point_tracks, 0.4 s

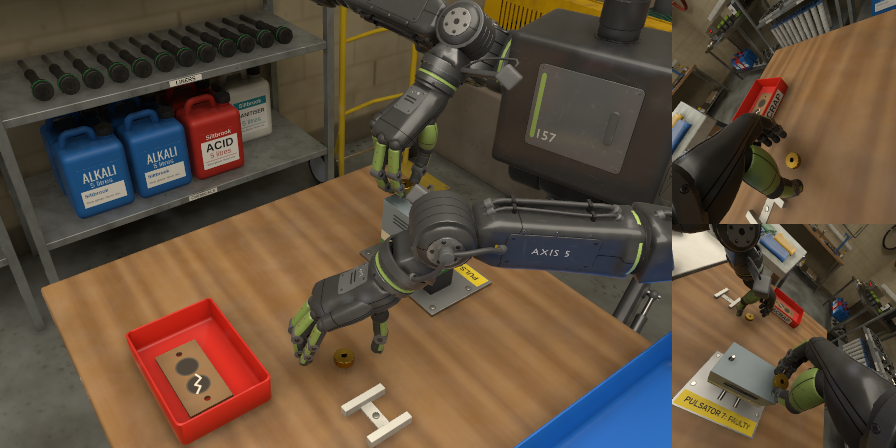R 97 -58 875, 1 81 59, -83 34 -45, 17, tips 15 28 124, 24 59 125, 6 61 126, -10 43 56, -22 42 51. L 9 149 771, 1 80 60, 100 4 -7, 69, tips 15 -5 124, 21 -89 126, 4 -89 126, -13 -89 122, -28 -91 109. Base. Camera 1416, 0 -80 -60
0: (408.3, 105.3, 0.804)
1: (412.8, 178.8, 0.883)
2: (392.9, 186.6, 0.866)
3: (0.015, 0.028, 0.124)
4: (0.024, 0.059, 0.125)
5: (0.006, 0.061, 0.126)
6: (-0.010, 0.043, 0.056)
7: (-0.022, 0.042, 0.051)
10: (342.1, 269.0, 0.700)
11: (377.7, 342.9, 0.768)
12: (307.4, 338.9, 0.775)
13: (0.015, -0.005, 0.124)
14: (0.021, -0.089, 0.126)
15: (0.004, -0.089, 0.126)
16: (-0.013, -0.089, 0.122)
17: (-0.028, -0.091, 0.109)
base: (0.000, 0.000, 0.000)

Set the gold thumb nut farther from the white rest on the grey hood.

0: (407.8, 107.5, 0.807)
1: (409.4, 183.0, 0.880)
2: (395.6, 185.9, 0.874)
3: (0.016, 0.045, 0.119)
4: (0.023, 0.051, 0.123)
5: (0.006, 0.052, 0.122)
6: (-0.011, 0.042, 0.056)
7: (-0.021, 0.041, 0.052)
10: (342.1, 269.1, 0.700)
11: (377.7, 343.0, 0.768)
12: (307.5, 338.9, 0.775)
13: (0.015, -0.004, 0.124)
17: (-0.028, -0.090, 0.109)
